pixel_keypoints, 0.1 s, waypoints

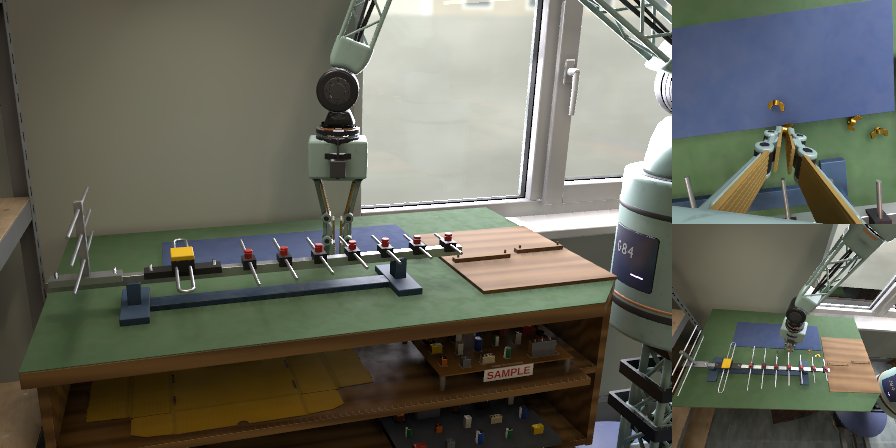R 3 54 1395, 0 96 29, 100 0 1, 8. Base. Camera 1293, 0 -96 -29

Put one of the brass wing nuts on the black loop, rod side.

R501455500496536500505536500 B500500500
